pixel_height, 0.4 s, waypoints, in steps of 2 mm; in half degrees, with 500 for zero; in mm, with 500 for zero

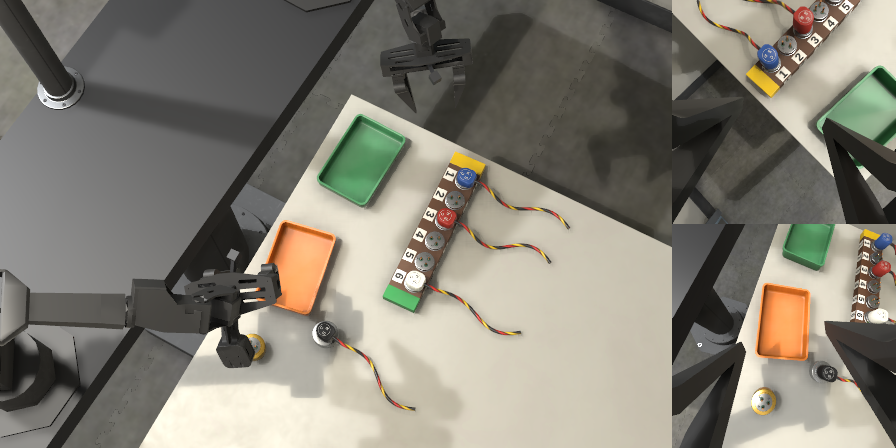R -243 1707 517, 28 80 53, 95 -32 -2, 66. L 52 1740 826, 15 87 -47, -99 15 -5, 66. Camera 2690, -6 94 33, 100 7 0

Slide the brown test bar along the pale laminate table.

R255273491 L468145435508550514500
